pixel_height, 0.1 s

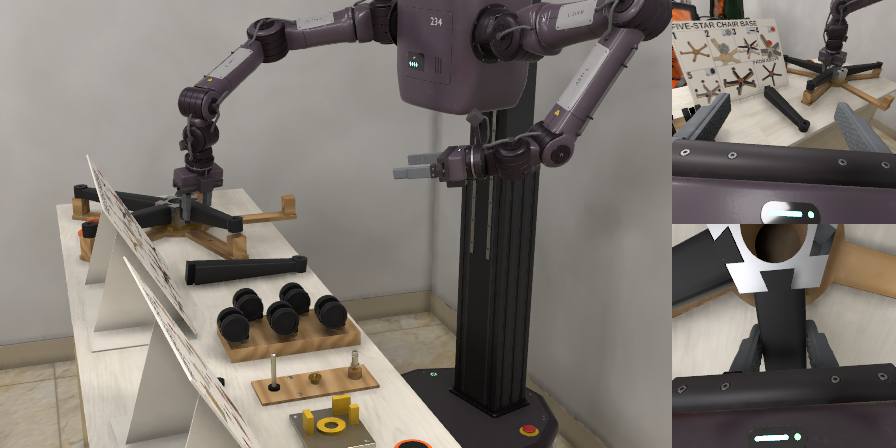R -342 672 2150, -13 97 19, 80 -1 59, 41. L 138 455 1759, -94 15 30, 31 2 95, 110. Base. Camera 735, 0 31 95, 100 0 0

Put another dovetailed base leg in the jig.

R195214059500500500488 L406165279 B500500500
